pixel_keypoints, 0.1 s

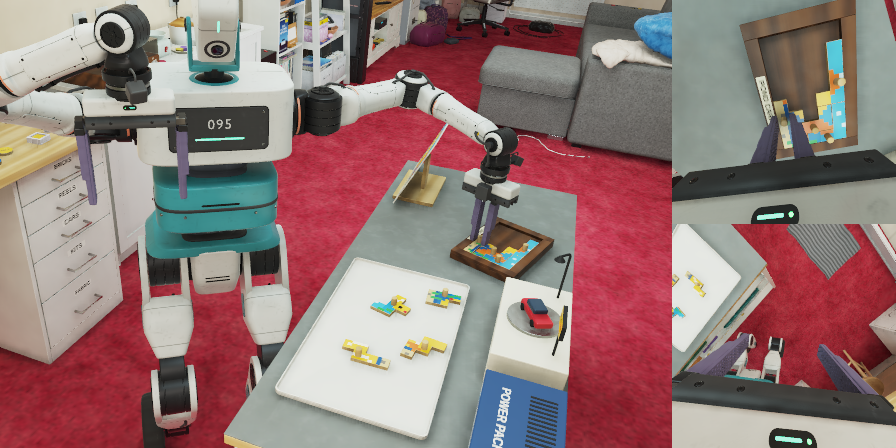R -319 -51 1006, -7 86 50, -96 8 -27, 128. L 364 34 1571, -7 87 49, 73 38 -57, 21. Base. Camera 825, 7 -86 -50

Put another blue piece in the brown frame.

R296347500 L651456500650524498634513501 B500500500
